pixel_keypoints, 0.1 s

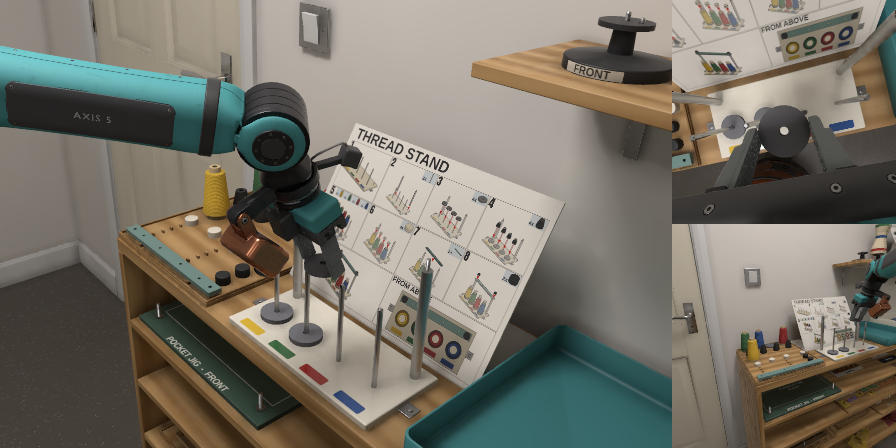R -20 48 927, 24 72 65, 66 37 -66, 53. Camera 648, 4 -89 -46

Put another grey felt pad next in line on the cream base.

R480465496488548494520578496
